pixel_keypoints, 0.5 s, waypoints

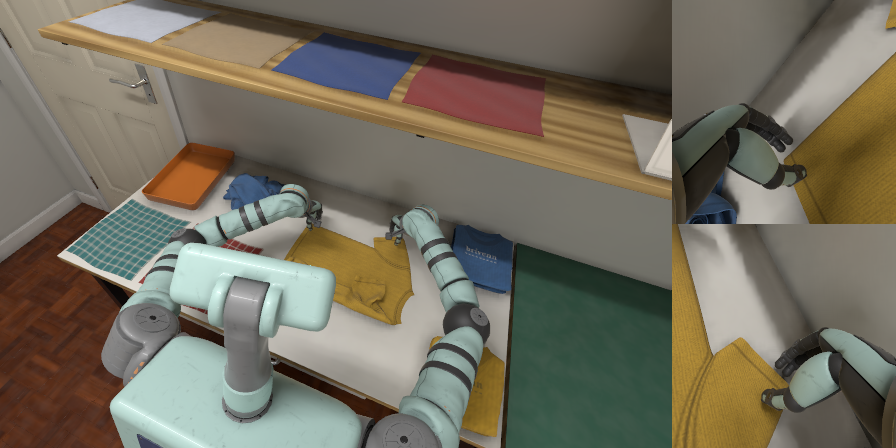R 186 42 1078, -5 68 74, -11 -74 67, 28, tips 12 19 105, 18 59 105, 3 59 105. L -71 -2 1097, -5 67 74, -43 65 -62, 28, tips 13 -19 104, 17 -60 106, 3 -60 105. Base. Camera 1641, 5 -67 -74

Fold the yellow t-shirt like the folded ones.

R564485512558534508555513514t500500500i500499500m500500500 L477463511474508514479497508t500500500i500500500m500500500 B500500500
